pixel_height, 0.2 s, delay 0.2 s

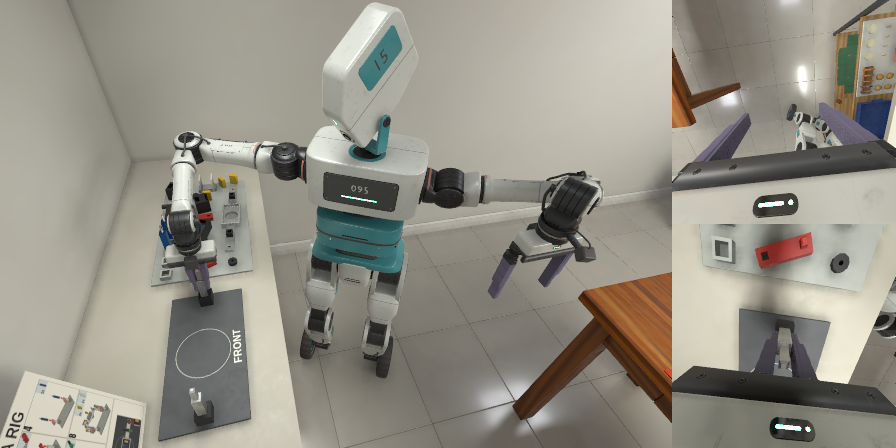R -378 895 694, 0 100 0, 97 0 25, 22. L 453 640 518, 0 100 0, -96 0 -26, 128. Base. Camera 989, 3 67 74, 100 -4 0

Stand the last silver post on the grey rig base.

R201284091500500500516 L519285349 B500500500
